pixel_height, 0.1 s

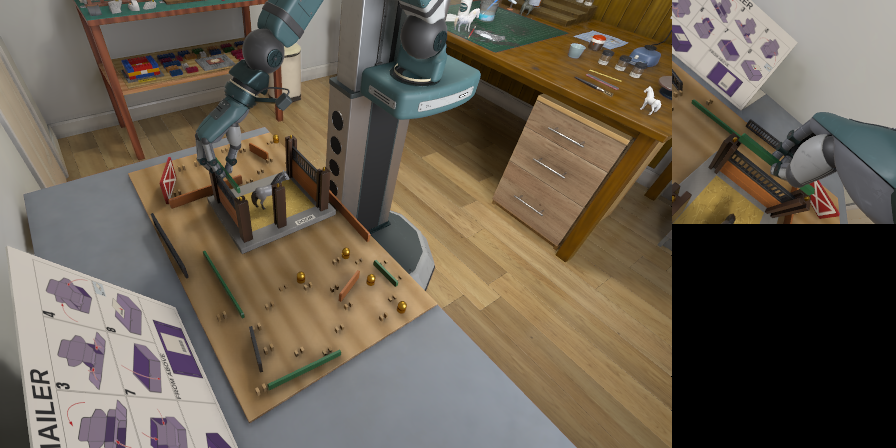R -197 490 636, 1 100 -9, -82 -4 -58, 0, tips 15 39 124, 23 54 125, 5 54 125. Base. Camera 653, 4 70 71, 100 -6 0

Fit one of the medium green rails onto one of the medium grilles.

R224172153499502500499t501517493i498490496m500491496 B500500500
